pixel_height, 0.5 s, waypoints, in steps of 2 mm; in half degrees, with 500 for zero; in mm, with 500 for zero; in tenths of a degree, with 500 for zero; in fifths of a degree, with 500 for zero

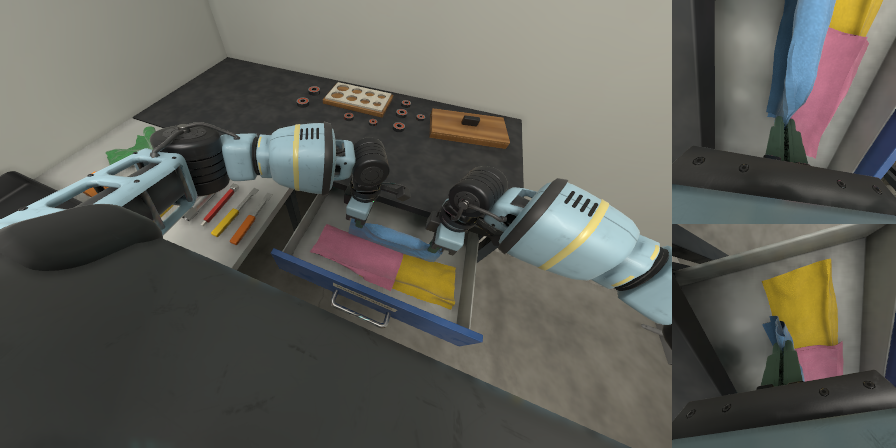R 247 508 259, 0 100 -1, -39 -1 -92, 2. L 66 510 335, 1 100 -1, -39 0 -92, 3. Base. Head 23 57. Camera 1257, 0 84 54, 100 0 0

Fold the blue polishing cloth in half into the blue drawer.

R427260362500500500498 L355235361501501500497 B500500500
